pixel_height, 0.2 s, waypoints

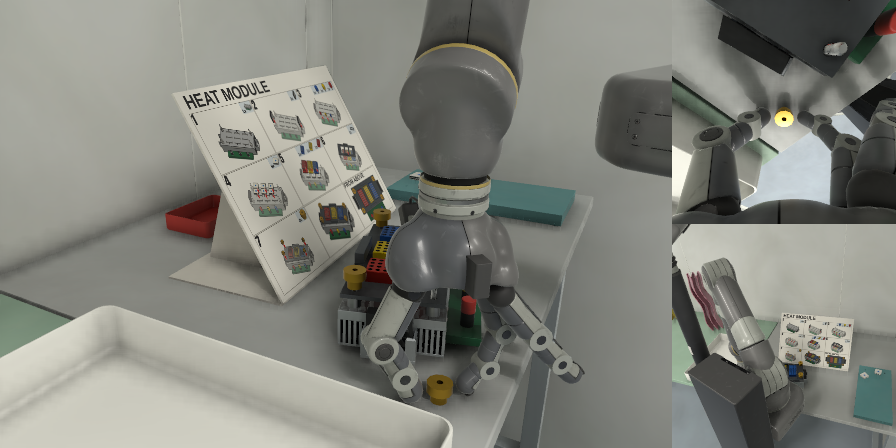R 101 334 463, 0 100 0, 97 0 23, 36, tips 0 -31 175, 30 122 160, 0 29 178, -30 122 160. Base. Camera 361, 0 35 94, 100 0 0

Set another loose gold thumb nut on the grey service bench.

R438321085500500500501t500500500i500504496m500500500r500504496 B500500500
